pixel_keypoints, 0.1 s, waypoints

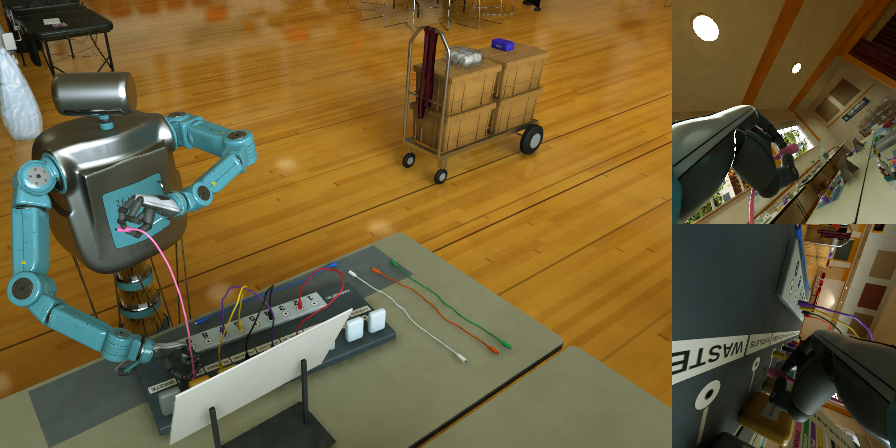R -372 403 1567, 72 69 -7, 51 -45 73, 1, tips 18 34 106, 19 55 108, 7 45 63. L -490 19 1355, -47 78 -42, 23 56 80, 2, tips 18 -34 106, 19 -56 107, 7 -45 62. Base. Camera 1244, 0 -85 -53

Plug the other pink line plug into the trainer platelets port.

R330677502360726504363721500t501514492i503485492m500500500 L319454501291515499287510503t501494497i501507496m500500500 B500501500
